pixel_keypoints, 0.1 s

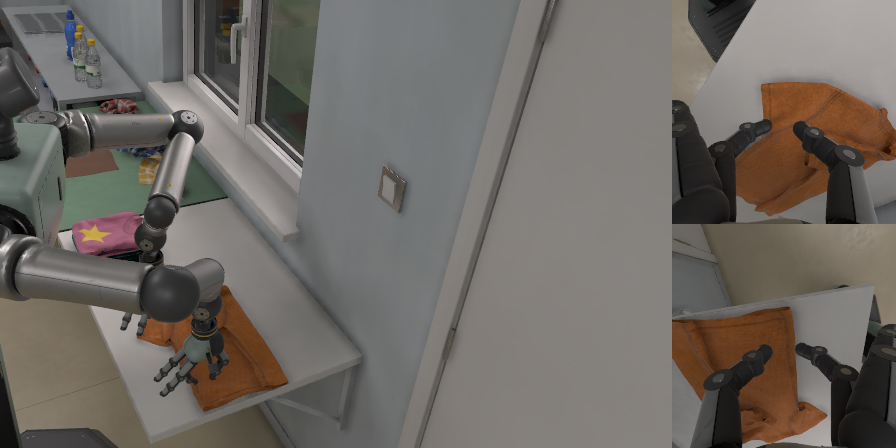R -317 366 1565, -12 82 56, -88 17 -44, 26, tips 0 -23 145, 23 101 130, 0 21 147, -23 103 129. L -483 224 1730, -12 82 55, 32 -50 81, 24, tips 0 20 144, 23 -102 130, 0 -22 146, -23 -101 130. Base. Camera 2049, 12 -82 -55

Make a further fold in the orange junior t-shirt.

R368672500378721501357731499t500500500i500502498m500500500r500500500 L313579496320623498310641494t500503502i500499500m500501501r500499498 B500500500
